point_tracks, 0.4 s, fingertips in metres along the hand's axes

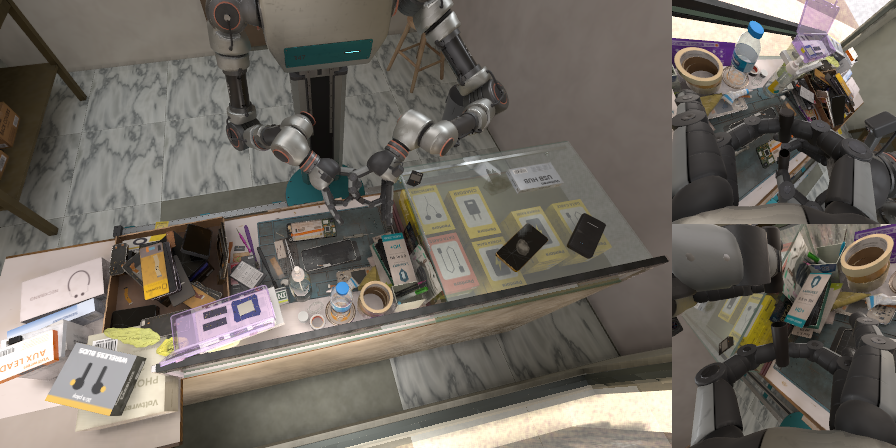R 53 -76 959, 77 56 29, -61 79 8, 7, tips 0 -16 128, 23 78 145, 0 9 129, -23 78 145. L 61 -58 883, -59 80 13, -80 -54 -28, 7, tips 0 15 128, 23 -95 136, 0 -10 130, -23 -95 136. Base. Camera 1004, 1 -49 -87
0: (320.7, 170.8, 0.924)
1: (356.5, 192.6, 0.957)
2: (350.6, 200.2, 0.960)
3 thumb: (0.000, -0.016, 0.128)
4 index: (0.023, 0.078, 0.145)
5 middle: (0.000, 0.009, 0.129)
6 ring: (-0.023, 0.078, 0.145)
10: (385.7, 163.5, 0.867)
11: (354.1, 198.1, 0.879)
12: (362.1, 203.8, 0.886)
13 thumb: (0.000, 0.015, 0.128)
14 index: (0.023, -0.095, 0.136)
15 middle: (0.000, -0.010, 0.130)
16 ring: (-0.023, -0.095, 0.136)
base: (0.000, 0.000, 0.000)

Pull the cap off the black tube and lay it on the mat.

0: (302.3, 165.8, 0.899)
1: (337.2, 191.0, 0.940)
2: (332.6, 196.5, 0.941)
3 thumb: (0.000, -0.002, 0.120)
5 middle: (0.000, -0.012, 0.115)
10: (389.0, 158.7, 0.864)
11: (360.4, 195.7, 0.888)
12: (366.6, 199.4, 0.893)
13 thumb: (0.000, 0.001, 0.120)
14 index: (0.023, -0.098, 0.134)
15 middle: (0.000, 0.013, 0.114)
16 ring: (-0.023, -0.098, 0.134)
